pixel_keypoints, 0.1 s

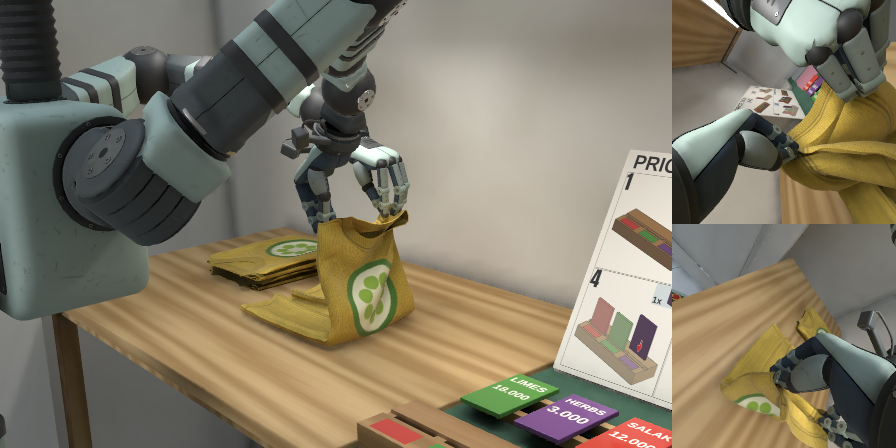R -21 1 1258, 15 98 10, -56 0 83, 0, tips 11 34 104, 18 41 105, 2 41 105, -11 39 103. L 74 -21 1324, 26 97 0, -61 16 77, 0, tips 11 -34 104, 18 -40 105, 2 -41 106, -11 -38 102. Base. Camera 465, -5 -97 -23

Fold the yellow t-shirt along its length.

R470373503487500502479500502t507537477i497477487m502489493r500500500 L528361502t507464477i496523486m503513492r500500500 B500500500
